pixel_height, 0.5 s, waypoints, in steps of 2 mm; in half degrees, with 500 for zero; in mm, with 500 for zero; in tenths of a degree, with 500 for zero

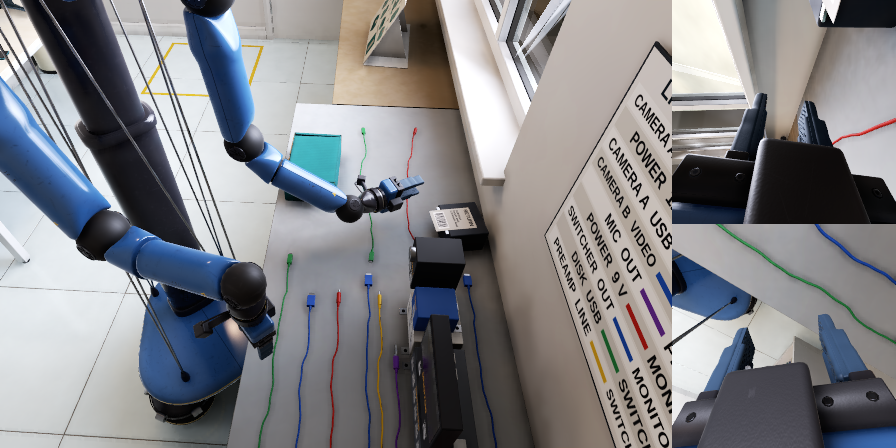R -160 840 418, -5 100 7, 63 9 -77, 67. L 235 873 908, 86 9 50, -16 98 10, 35. Base. Camera 1720, 1 75 66, 100 -1 0

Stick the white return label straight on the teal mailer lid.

R254337440 L417219412482545492500 B500500500
